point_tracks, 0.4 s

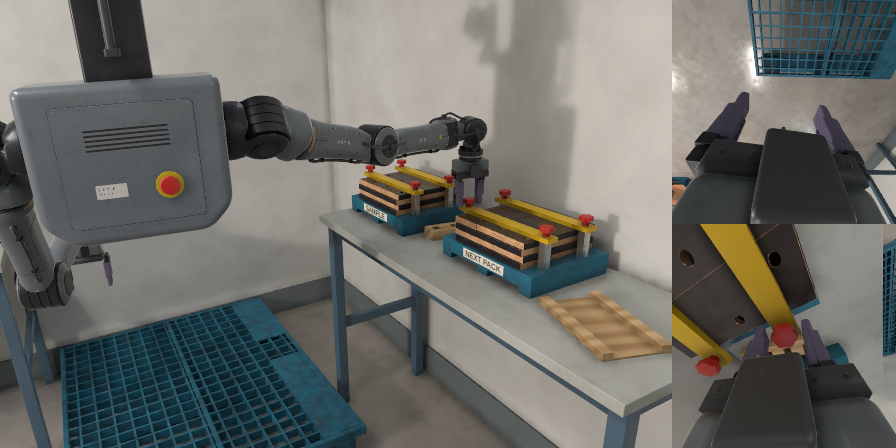R 391 -70 1583, 5 94 34, -98 11 -15, 49. L -711 173 1558, 5 94 34, 95 -14 27, 94. Base. Camera 1501, -5 -94 -34
0: (469.3, 159.2, 1.542)
1: (478.8, 197.9, 1.588)
2: (456.8, 200.2, 1.577)
10: (81.4, 244.1, 1.518)
11: (110.8, 279.1, 1.573)
12: (68.6, 285.9, 1.543)
base: (0.000, 0.000, 0.000)

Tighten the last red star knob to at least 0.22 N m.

0: (468.6, 152.3, 1.534)
1: (483.3, 189.4, 1.592)
2: (452.1, 195.6, 1.557)
10: (81.5, 244.1, 1.518)
11: (110.9, 279.1, 1.573)
12: (68.7, 285.9, 1.543)
